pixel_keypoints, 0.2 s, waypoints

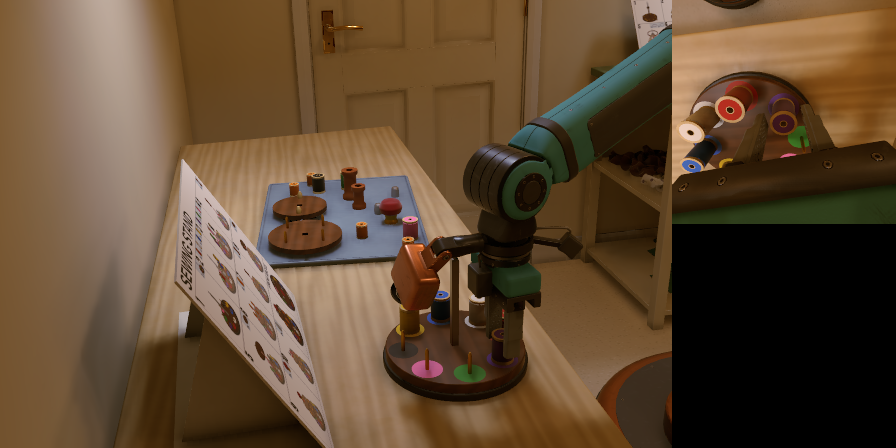R 224 154 998, 7 92 39, 25 36 -90, 42. Camera 601, -6 -92 -39

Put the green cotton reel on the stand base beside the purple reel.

R666522493654627493675661493
